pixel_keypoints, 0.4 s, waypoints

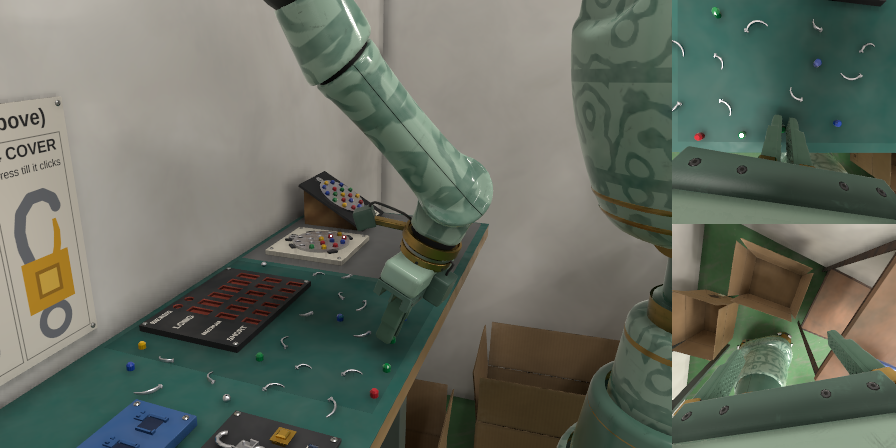R 648 -170 1250, 1 95 31, 97 -8 21, 110. L 69 136 750, -30 82 49, 54 -27 79, 8. Base. Camera 392, -1 -95 -31

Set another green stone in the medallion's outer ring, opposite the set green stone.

R807296500 L572486565543590556536598565 B500500500
